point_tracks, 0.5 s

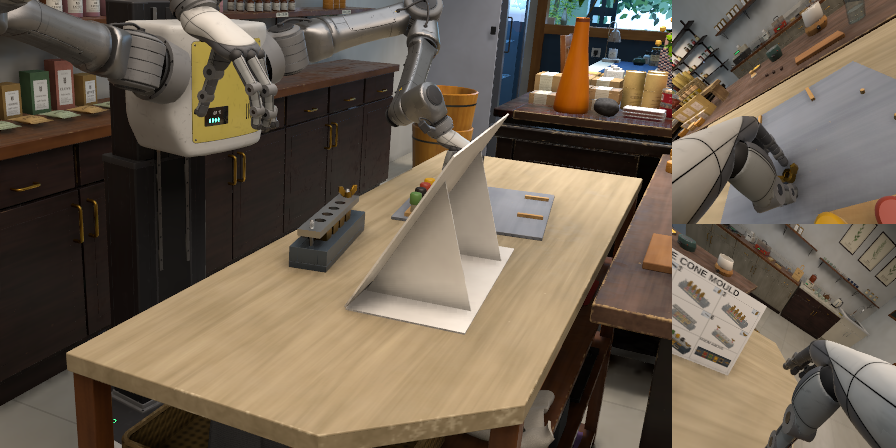R -142 -157 1088, -5 95 31, 81 21 -54, 104, tips 9 -10 133, 25 112 135, 6 113 135, -11 113 131. L 298 -77 1814, -5 95 31, -99 -8 9, 15, tips 15 -28 134, 17 -73 136, 7 -47 80, -11 -44 71. Base. Camera 1337, 4 -95 -31
0: (235.4, 25.3, 1.051)
1: (203.3, 106.6, 1.122)
2: (268.3, 118.6, 1.055)
3: (0.009, -0.010, 0.133)
4: (0.025, 0.112, 0.135)
5: (0.006, 0.113, 0.135)
6: (-0.011, 0.113, 0.131)
10: (466.2, 140.7, 1.776)
11: (453.6, 190.0, 1.815)
12: (468.7, 191.1, 1.812)
13: (0.015, -0.028, 0.134)
14: (0.017, -0.073, 0.136)
15: (0.007, -0.047, 0.080)
16: (-0.011, -0.044, 0.071)
base: (0.000, 0.000, 0.000)

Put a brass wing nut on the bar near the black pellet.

0: (235.3, 25.4, 1.051)
1: (203.2, 106.6, 1.121)
2: (268.2, 118.7, 1.055)
5: (0.007, 0.113, 0.135)
10: (466.0, 141.1, 1.777)
11: (455.0, 190.6, 1.815)
12: (466.8, 191.4, 1.812)
13: (0.016, -0.033, 0.134)
14: (0.017, -0.067, 0.136)
15: (0.006, -0.047, 0.080)
